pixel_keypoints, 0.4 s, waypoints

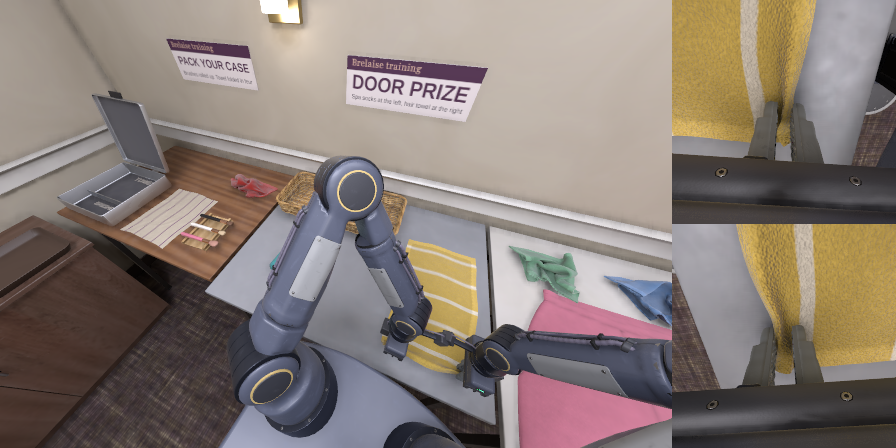R 333 393 593, 0 69 72, 42 -66 63, 14. L 161 343 640, 0 69 73, -43 66 -62, 11. Base. Camera 1518, 0 -67 -74

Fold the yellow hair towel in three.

R645704502623728507624714497 L564655506554684508555672500 B500500500
